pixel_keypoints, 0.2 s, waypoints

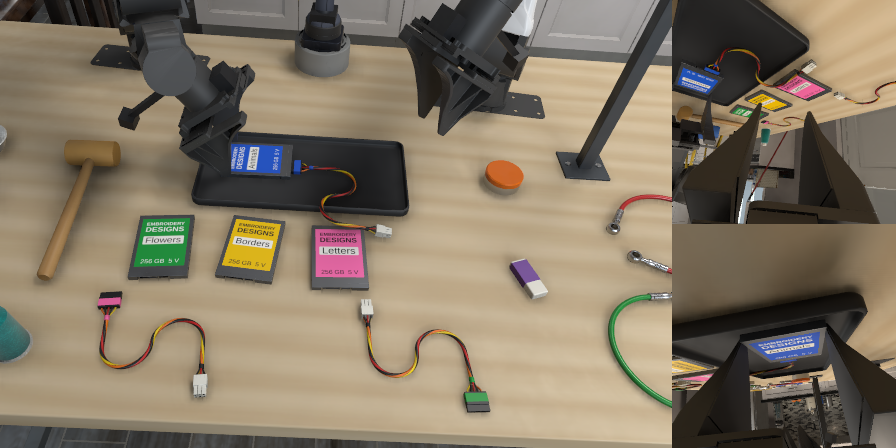R -160 -103 785, 55 56 62, 1 -75 67, 69. L 127 -135 684, -53 76 38, 48 64 -60, 39. Camera 545, 6 -66 -75

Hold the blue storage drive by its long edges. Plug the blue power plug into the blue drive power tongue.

R330307500387421504395368496 L661216500615359500588323500
